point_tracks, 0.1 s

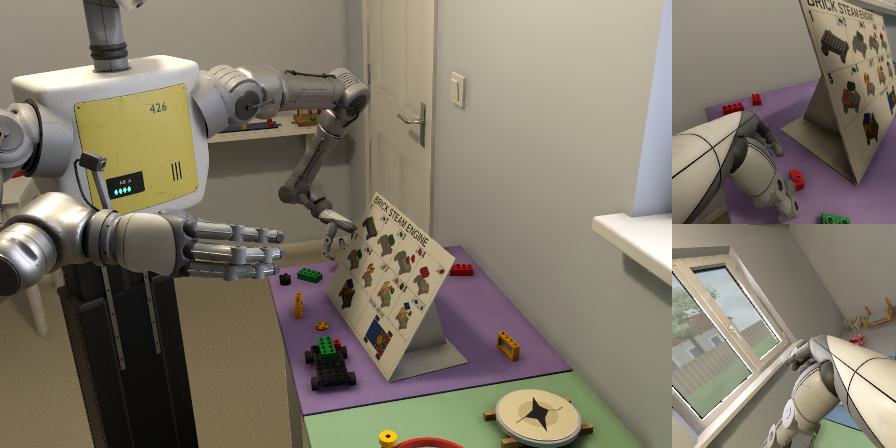R -103 13 792, 85 1 52, 51 16 -84, 104, tips 9 -10 133, 25 112 135, 7 113 135, -11 113 131. L 19 98 1860, -2 99 -16, -99 1 13, 22, tips 15 -23 122, 17 -76 123, 7 -47 80, -11 -43 72. Base. Camera 879, -4 -92 -40
0: (146.7, 233.2, 0.730)
1: (228.5, 225.3, 0.845)
2: (270.6, 243.7, 0.740)
3: (0.009, -0.010, 0.133)
4: (0.025, 0.112, 0.135)
5: (0.007, 0.113, 0.135)
6: (-0.011, 0.113, 0.131)
10: (342.3, 215.8, 1.880)
11: (334.2, 258.3, 1.863)
12: (349.3, 258.3, 1.857)
13: (0.015, -0.023, 0.122)
14: (0.017, -0.076, 0.123)
15: (0.007, -0.047, 0.080)
16: (-0.011, -0.043, 0.072)
base: (0.000, 0.000, 0.000)

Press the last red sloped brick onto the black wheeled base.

0: (146.7, 233.3, 0.730)
1: (228.5, 225.3, 0.845)
2: (270.6, 243.6, 0.740)
10: (341.9, 224.5, 1.879)
11: (334.6, 267.1, 1.862)
12: (348.2, 267.1, 1.857)
13: (0.015, -0.026, 0.122)
14: (0.018, -0.073, 0.123)
15: (0.007, -0.047, 0.079)
16: (-0.011, -0.043, 0.071)
